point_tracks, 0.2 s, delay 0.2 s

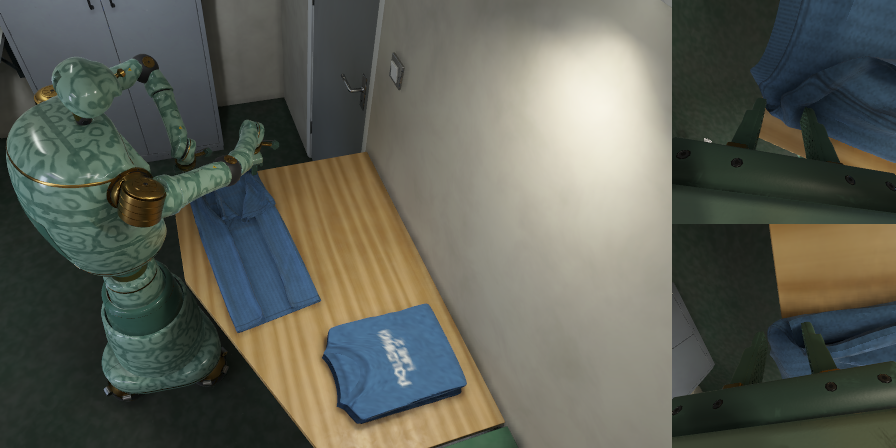R -320 -216 1910, -14 48 87, 39 83 -40, 40. L -535 -150 1841, -14 48 86, 41 82 -39, 40. Base. Camera 1381, 5 -64 -77
0: (250.9, 147.1, 1.806)
1: (248.5, 160.1, 1.922)
2: (253.6, 172.5, 1.898)
10: (185.5, 163.1, 1.737)
11: (191.7, 188.8, 1.829)
12: (186.9, 175.8, 1.853)
base: (0.000, 0.000, 0.000)

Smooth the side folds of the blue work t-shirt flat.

0: (250.1, 138.5, 1.765)
1: (248.4, 153.9, 1.880)
2: (253.6, 165.9, 1.853)
10: (183.2, 154.6, 1.702)
11: (190.3, 182.3, 1.790)
12: (185.5, 169.6, 1.817)
